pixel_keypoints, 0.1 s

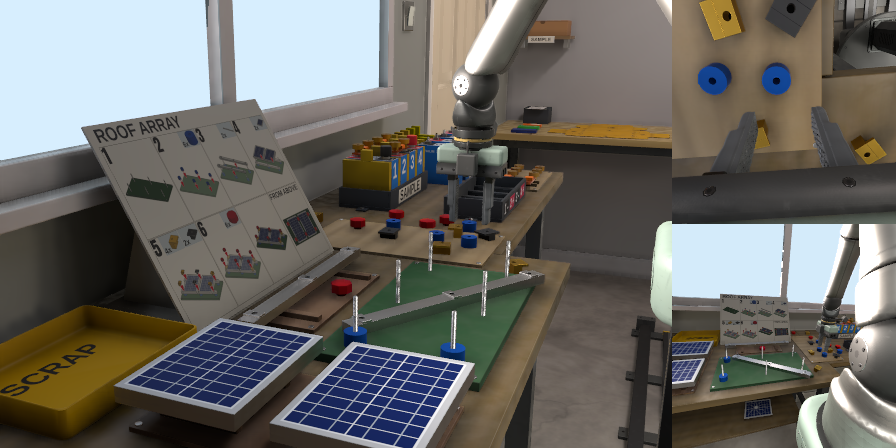R 232 -15 1250, 1 97 26, 91 10 -39, 46. Base. Camera 1197, -1 -97 -26

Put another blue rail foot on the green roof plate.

R636389519614487519650493519
